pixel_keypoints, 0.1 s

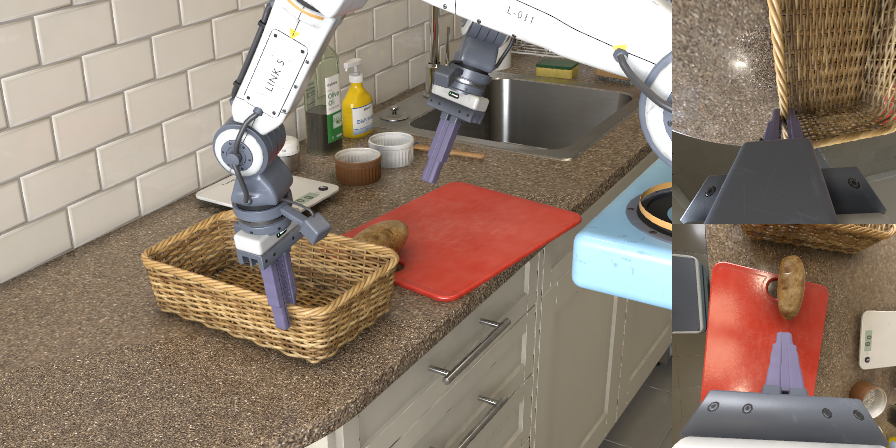R 147 -77 1439, -32 92 24, -75 -40 53, 0. L -62 113 1157, 14 84 52, 56 -50 66, 8. Camera 641, -4 -91 -40

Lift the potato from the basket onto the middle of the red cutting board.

R610314493601434486570414501 L433513500455625499444641501
